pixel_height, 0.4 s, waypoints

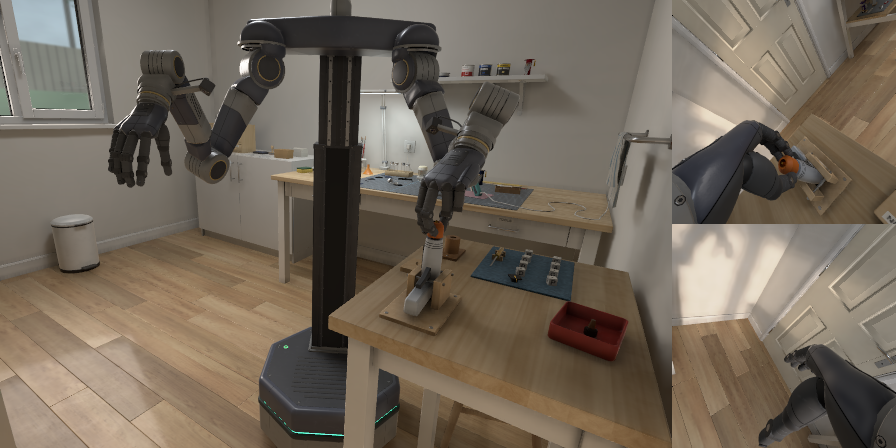R -353 123 721, 0 100 0, -4 0 -100, 96, tips 15 -12 123, 21 106 124, 4 106 125, -13 107 122, -28 104 102. L 183 184 630, 0 100 0, 76 0 65, 20, tips 15 -29 125, 24 -64 126, 6 -65 125, -10 -41 57, -22 -41 52. Base. Camera 335, 1 28 96, 100 -3 0

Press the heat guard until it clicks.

R153174212500500500500 L435227148500500500486t500499500i500500500m500500500r500499499l500499499 B500500500
